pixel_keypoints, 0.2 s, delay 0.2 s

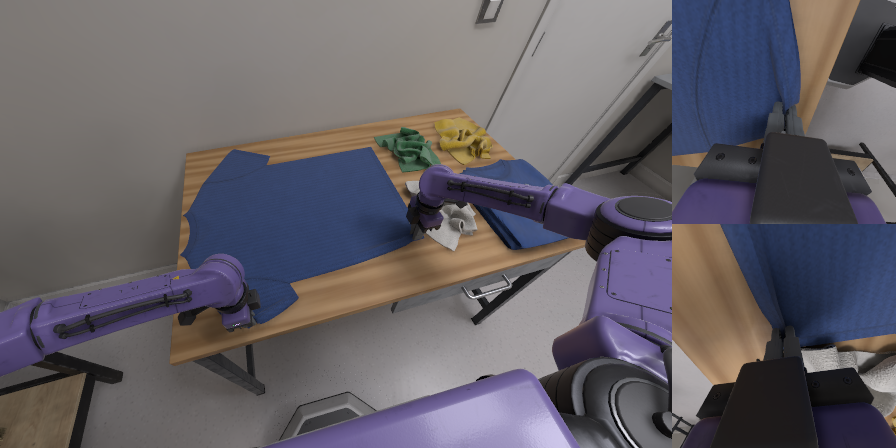R 239 29 807, 0 61 79, -28 -76 59, 7. L -210 229 651, 1 62 79, 28 76 -59, 7. Base. Head -14 52. Camera 1488, 0 -62 -79

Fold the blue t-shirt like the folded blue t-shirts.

R590473499581517501578510495 L397611497413647499412636493 B500500500
